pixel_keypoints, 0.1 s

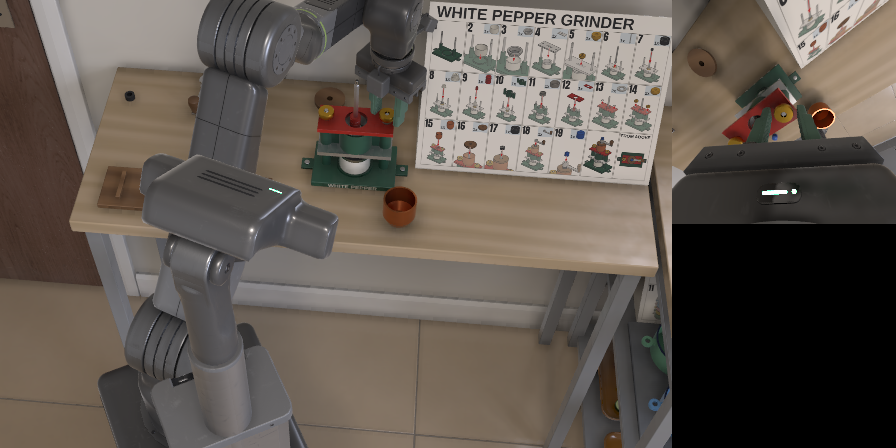R 87 -190 1656, -1 60 80, 79 50 -36, 36. Base. Camera 1372, 1 -59 -80

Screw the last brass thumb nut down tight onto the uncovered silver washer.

R554255500545328496554336504
